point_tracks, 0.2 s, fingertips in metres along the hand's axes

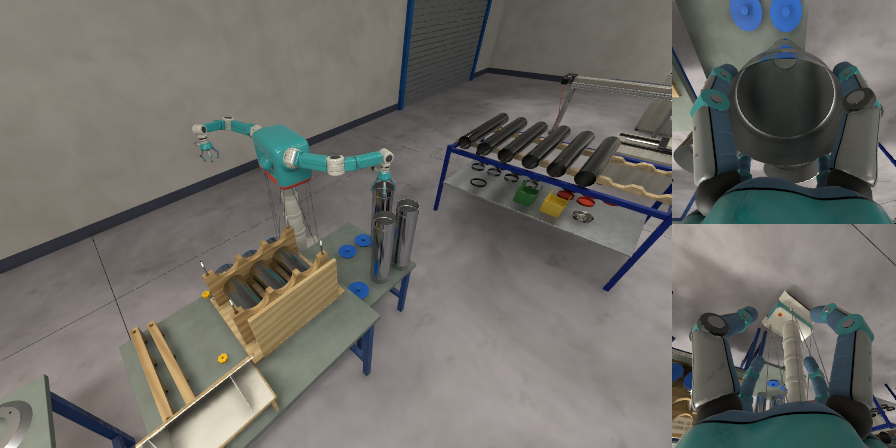R -909 -477 2041, 10 78 62, 89 -35 30, 76, tips 0 -44 123, 44 0 123, 0 44 123, -44 0 123. L 283 -209 1678, 4 77 64, 4 -64 77, 122, tips 0 69 123, 67 0 124, 0 -66 124, -69 0 123. Base. Camera 1464, -4 -77 -64
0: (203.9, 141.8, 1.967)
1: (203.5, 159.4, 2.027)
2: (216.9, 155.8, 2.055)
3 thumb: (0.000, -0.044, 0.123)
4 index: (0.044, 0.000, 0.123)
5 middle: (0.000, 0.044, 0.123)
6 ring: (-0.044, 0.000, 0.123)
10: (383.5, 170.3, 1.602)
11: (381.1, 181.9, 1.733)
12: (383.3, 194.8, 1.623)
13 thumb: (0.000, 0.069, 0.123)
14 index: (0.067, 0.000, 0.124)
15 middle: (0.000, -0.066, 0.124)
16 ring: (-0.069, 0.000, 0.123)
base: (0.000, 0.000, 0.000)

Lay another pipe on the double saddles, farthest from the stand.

0: (203.9, 141.9, 1.967)
1: (203.5, 159.5, 2.028)
2: (216.9, 155.8, 2.056)
3 thumb: (0.000, -0.045, 0.123)
4 index: (0.045, 0.000, 0.123)
5 middle: (0.000, 0.045, 0.123)
10: (380.0, 162.3, 1.602)
11: (377.9, 175.1, 1.727)
12: (379.7, 186.2, 1.629)
13 thumb: (-0.001, 0.045, 0.127)
14 index: (0.026, 0.002, 0.126)
15 middle: (-0.004, -0.020, 0.124)
16 ring: (-0.020, 0.002, 0.123)
